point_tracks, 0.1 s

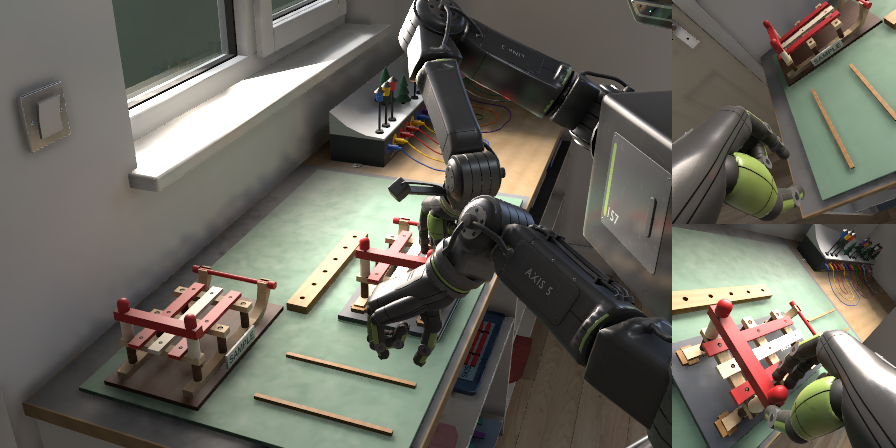R 161 49 1244, -2 86 51, -13 -50 85, 26, tips 15 27 124, 24 67 126, 6 67 125, -10 41 63, -22 39 57. L 82 161 943, 2 89 46, 95 12 -28, 17, tips 15 -24 124, 15 -70 126, 6 -44 74, -10 -40 66, -21 -40 59. Base. Camera 763, -2 -89 -46
0: (438.9, 188.2, 1.183)
1: (435.6, 260.0, 1.224)
2: (429.1, 245.1, 1.263)
3: (0.015, 0.027, 0.124)
4: (0.024, 0.067, 0.126)
5: (0.006, 0.067, 0.125)
6: (-0.010, 0.041, 0.063)
7: (-0.022, 0.039, 0.057)
10: (401.9, 269.0, 0.888)
11: (415.0, 354.0, 0.938)
12: (385.8, 349.0, 0.948)
13: (0.015, -0.024, 0.124)
14: (0.015, -0.070, 0.126)
15: (0.006, -0.044, 0.074)
16: (-0.010, -0.040, 0.066)
17: (-0.021, -0.040, 0.059)
base: (0.000, 0.000, 0.000)

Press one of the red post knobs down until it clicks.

0: (439.2, 182.5, 1.179)
1: (435.8, 254.7, 1.220)
2: (429.3, 240.1, 1.259)
6: (-0.010, 0.040, 0.065)
7: (-0.022, 0.039, 0.059)
10: (403.6, 264.9, 0.894)
11: (415.4, 349.6, 0.944)
12: (386.4, 344.1, 0.955)
13: (0.015, -0.024, 0.125)
14: (0.015, -0.069, 0.126)
16: (-0.010, -0.041, 0.066)
